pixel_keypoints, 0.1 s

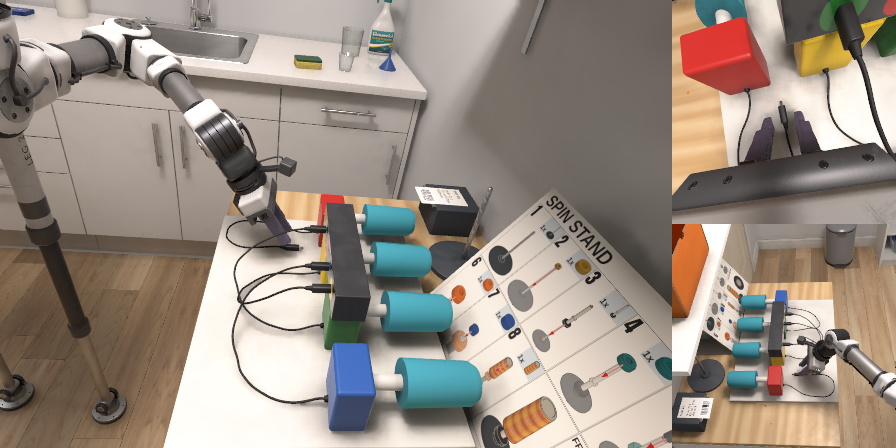R -103 17 817, 42 73 54, 6 57 -82, 30. Camera 553, 13 -81 -57

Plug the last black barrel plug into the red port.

R417447507449505507448528507
